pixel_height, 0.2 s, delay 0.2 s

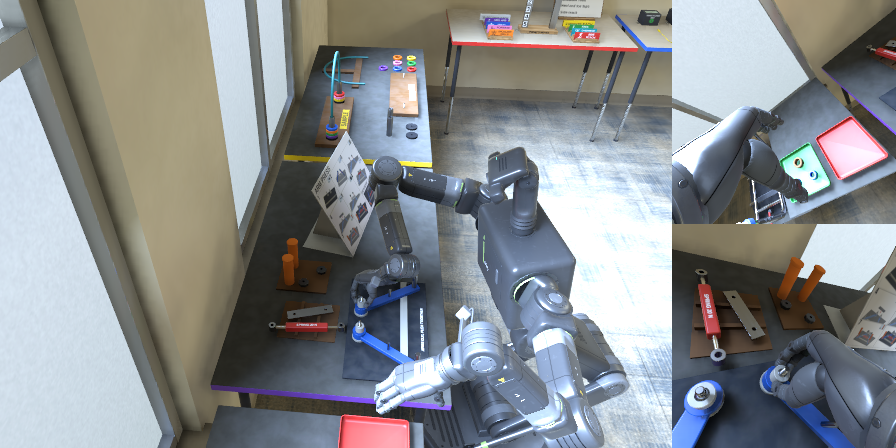R 85 1253 1147, -15 98 -15, -71 0 70, 18, tips 15 30 124, 24 63 125, 6 62 125, -10 43 56, -22 42 50. L 151 942 601, 0 100 0, 99 0 -10, 96, tips 15 12 123, 21 -106 124, 4 -106 125, -13 -107 122, -28 -104 102. Base. Camera 1313, 0 63 77, 100 0 0

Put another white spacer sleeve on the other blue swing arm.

R361301059500499500499t500499500i500501500m500501500r500500500l501500500 L410398371 B500500500
